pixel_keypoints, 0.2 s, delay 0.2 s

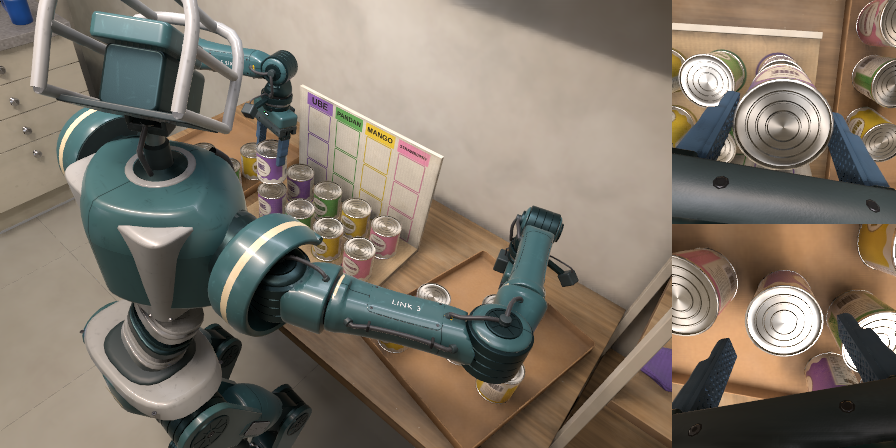R 351 153 1015, -6 72 69, -45 60 -66, 87. L -155 -171 1163, -18 76 62, -63 -57 52, 73. Base. Camera 914, 7 -72 -70

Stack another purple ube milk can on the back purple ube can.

R676576538665603533652657536 L440345524426398520444424525 B500500500
